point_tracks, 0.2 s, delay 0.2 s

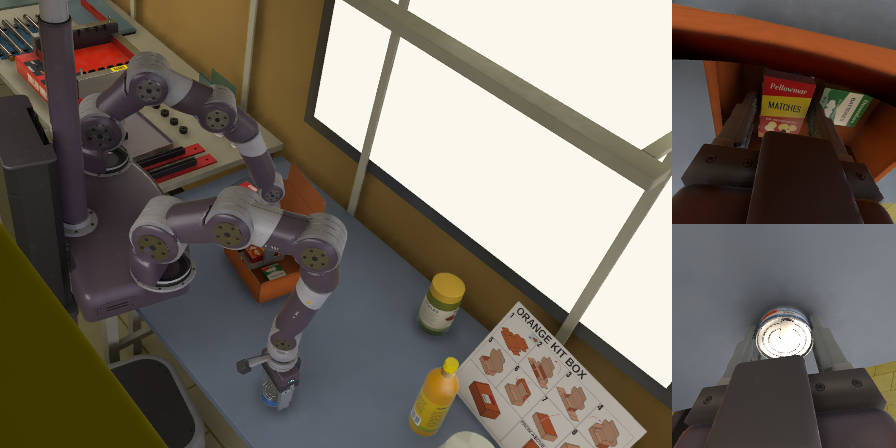R -141 391 1572, -16 74 66, 54 62 -57, 61. L -206 70 1881, -18 74 65, 53 63 -57, 64. Base. Camera 1358, 17 -74 -65
0: (280.1, 360.1, 1.494)
1: (266.1, 378.2, 1.595)
2: (282.9, 404.7, 1.549)
10: (265.8, 216.0, 1.803)
11: (268.2, 257.9, 1.857)
12: (254.1, 238.3, 1.905)
base: (0.000, 0.000, 0.000)

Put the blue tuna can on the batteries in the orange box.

0: (284.3, 331.4, 1.452)
1: (270.2, 352.7, 1.552)
2: (286.6, 377.5, 1.509)
10: (260.0, 190.2, 1.781)
11: (263.0, 233.9, 1.834)
12: (248.4, 214.0, 1.884)
